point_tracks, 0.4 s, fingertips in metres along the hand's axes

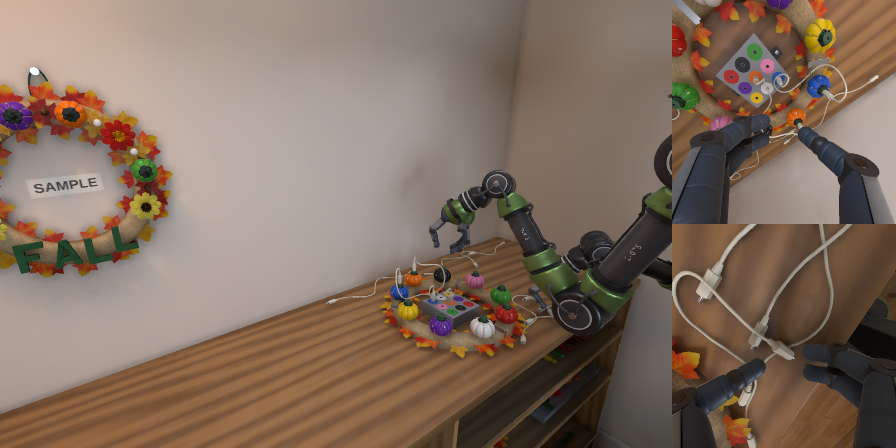R 662 265 1072, 0 95 33, 88 16 -45, 35, tips 0 -27 130, 12 26 131, -12 26 131. L 327 64 1047, -14 82 56, -96 -25 12, 30, tips 0 24 145, 12 -23 146, -12 -23 147. Base. Camera 630, -3 -95 -31
0: (559.7, 274.4, 1.033)
1: (541.2, 307.3, 1.084)
2: (562.0, 312.1, 1.060)
3 thumb: (0.000, -0.027, 0.130)
4 index: (0.012, 0.026, 0.131)
5 middle: (-0.012, 0.026, 0.131)
10: (457.8, 210.7, 0.980)
11: (436.0, 242.2, 1.050)
12: (452.8, 246.4, 1.044)
13 thumb: (0.000, 0.024, 0.145)
14 index: (0.012, -0.023, 0.146)
15 middle: (-0.012, -0.023, 0.147)
base: (0.000, 0.000, 0.000)

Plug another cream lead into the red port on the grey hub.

0: (558.0, 282.6, 1.043)
1: (539.4, 314.6, 1.095)
2: (560.2, 319.8, 1.069)
10: (458.0, 210.6, 0.980)
11: (436.1, 242.0, 1.051)
12: (453.0, 246.3, 1.045)
13 thumb: (0.000, 0.025, 0.145)
14 index: (0.012, -0.024, 0.146)
